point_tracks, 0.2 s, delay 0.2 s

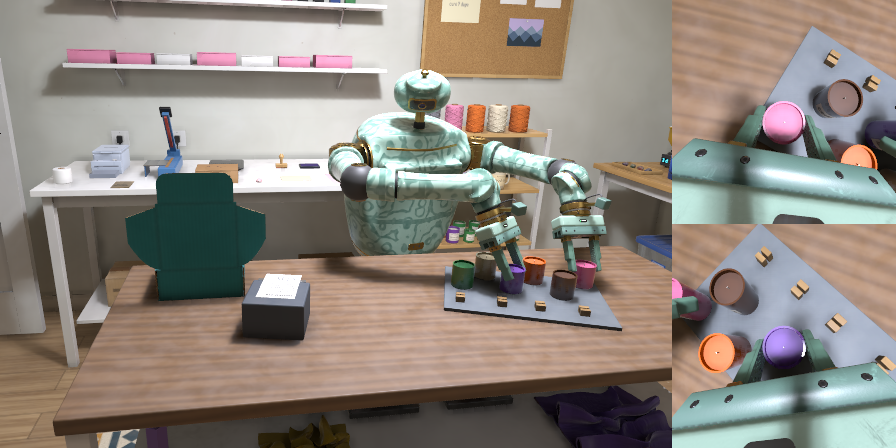R 412 110 1202, 36 93 -7, -70 22 -68, 51. L 590 102 1235, 4 97 -25, -99 1 -12, 51. Base. Camera 528, 2 -95 -31
0: (493.4, 222.2, 1.211)
1: (520.2, 266.3, 1.226)
2: (505.7, 274.9, 1.178)
10: (575.7, 217.0, 1.265)
11: (569.4, 266.1, 1.231)
12: (597.5, 265.4, 1.239)
base: (0.000, 0.000, 0.000)

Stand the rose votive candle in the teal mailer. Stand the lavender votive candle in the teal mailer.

0: (493.7, 200.9, 1.205)
1: (520.7, 245.6, 1.219)
2: (506.2, 253.1, 1.173)
10: (577.0, 192.9, 1.262)
11: (571.7, 241.4, 1.227)
12: (598.6, 240.9, 1.236)
